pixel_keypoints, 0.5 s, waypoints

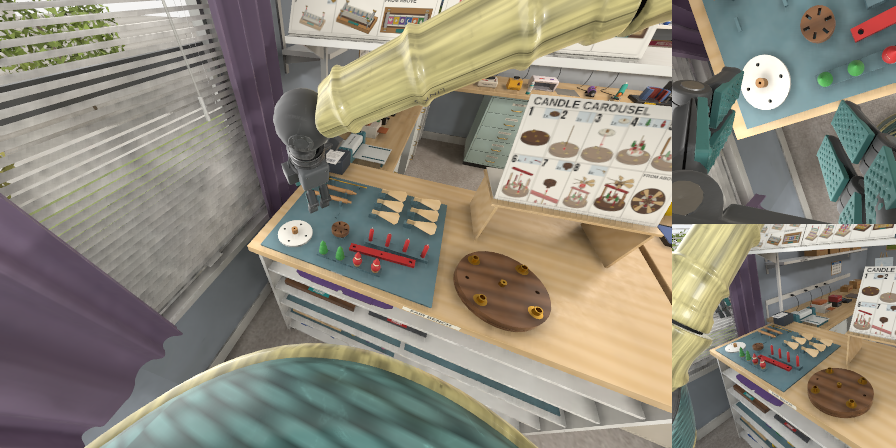R -59 -79 571, -4 33 94, 45 85 -27, 70. Camera 660, 0 -69 -72

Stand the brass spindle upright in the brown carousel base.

R478434582480417552481468602
